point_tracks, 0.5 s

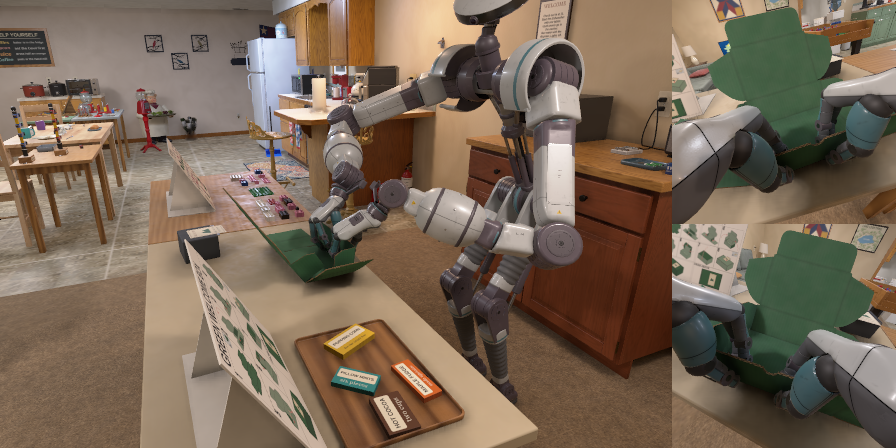R -20 76 1420, 16 99 4, -90 16 -41, 0, tips 21 41 153, 30 59 153, 6 59 150. L 22 94 1343, -13 78 61, 90 -17 41, 5, tips 22 -42 153, 29 -66 155, 6 -69 155. Base. Camera 586, -2 -94 -35
0: (322.8, 209.9, 1.415)
1: (331.5, 245.9, 1.424)
2: (325.9, 247.0, 1.416)
3: (0.021, 0.041, 0.153)
4: (0.030, 0.059, 0.153)
5: (0.006, 0.059, 0.150)
10: (348.2, 223.0, 1.269)
11: (346.0, 252.8, 1.348)
12: (338.7, 254.4, 1.338)
13: (0.022, -0.042, 0.153)
14: (0.029, -0.066, 0.155)
15: (0.006, -0.069, 0.155)
base: (0.000, 0.000, 0.000)

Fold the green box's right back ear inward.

0: (322.9, 210.4, 1.417)
1: (331.9, 246.3, 1.425)
2: (326.4, 247.5, 1.417)
5: (0.006, 0.060, 0.151)
10: (347.1, 227.5, 1.272)
11: (344.3, 257.1, 1.350)
12: (338.5, 258.4, 1.342)
13: (0.023, -0.059, 0.149)
14: (0.029, -0.056, 0.151)
15: (0.006, -0.065, 0.152)
